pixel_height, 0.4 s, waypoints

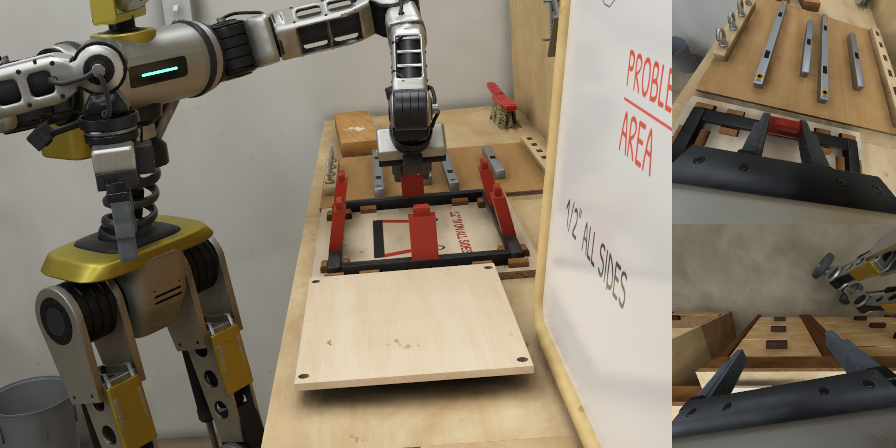R -287 334 1161, 0 100 0, -20 -1 98, 110. L 92 418 1685, 1 67 74, 100 0 -2, 38. Base. Camera 492, -3 28 96, 100 10 0

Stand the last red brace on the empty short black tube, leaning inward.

R127236158500501500500 L411172073500501500513 B500500500
